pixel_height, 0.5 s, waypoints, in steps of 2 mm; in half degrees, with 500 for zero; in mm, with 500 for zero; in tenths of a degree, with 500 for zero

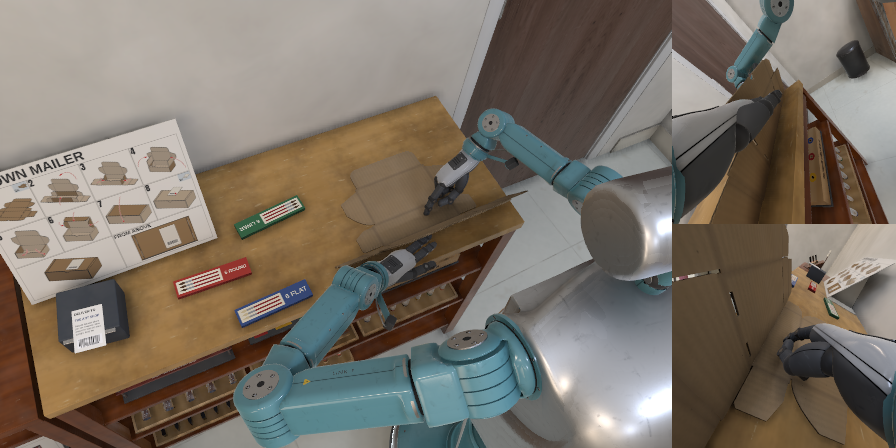R 314 1160 738, 5 96 -26, -94 -4 -33, 0, tips 33 78 94, 29 112 121, 5 40 64. L 176 1108 510, 16 97 18, -67 24 -71, 30, tips 55 -104 74, 26 -144 97, 5 -153 102. Base. Camera 1964, 3 87 50, 100 -3 0

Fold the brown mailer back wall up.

R447203398502501496500t500500500i495491503m500500501 L367320411501511499500t500500500i500499499m498499499 B500500500
